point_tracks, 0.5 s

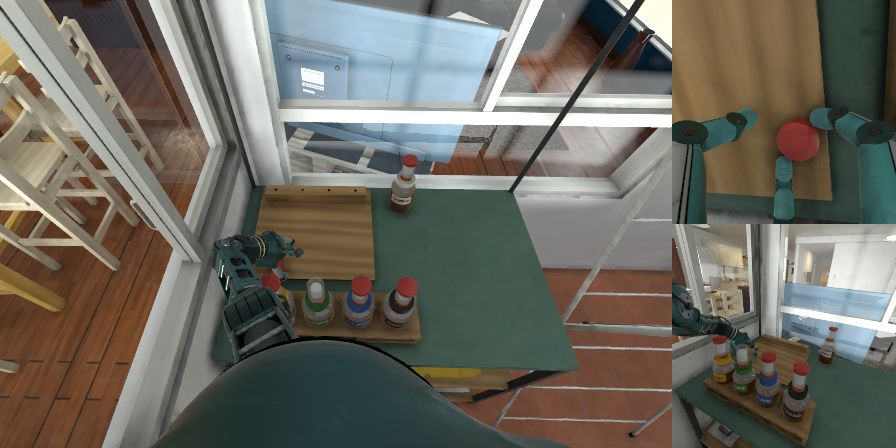R -163 114 956, 16 41 90, -64 74 -22, 60, tips 0 -38 153, 33 19 153, -33 19 152. Base. Head -8 55. Camera 880, 0 -57 -82
0: (265.5, 247.9, 0.848)
1: (288.9, 251.4, 0.965)
2: (270.6, 272.0, 0.947)
3: (0.000, -0.038, 0.153)
4: (0.033, 0.019, 0.153)
5: (-0.033, 0.019, 0.152)
base: (0.000, 0.000, 0.000)
head: (-0.140, 0.961)

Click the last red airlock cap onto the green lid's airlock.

0: (265.5, 248.0, 0.849)
1: (285.7, 255.3, 0.963)
2: (274.0, 268.4, 0.951)
3: (0.000, -0.027, 0.151)
4: (0.020, 0.012, 0.150)
5: (-0.021, 0.012, 0.149)
head: (-0.137, 0.961)
